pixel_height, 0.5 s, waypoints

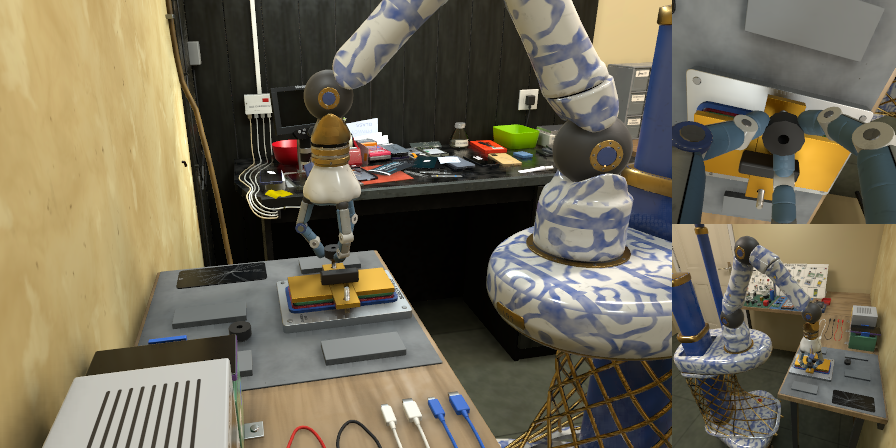R -13 350 794, 0 100 -1, 100 0 -10, 25, tips 0 -21 146, 18 10 146, -17 10 146. Base. Camera 418, -1 36 93, 100 3 0

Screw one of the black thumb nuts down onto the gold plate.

R333256055500559500485t500516492i483488490m517488490 B500500500
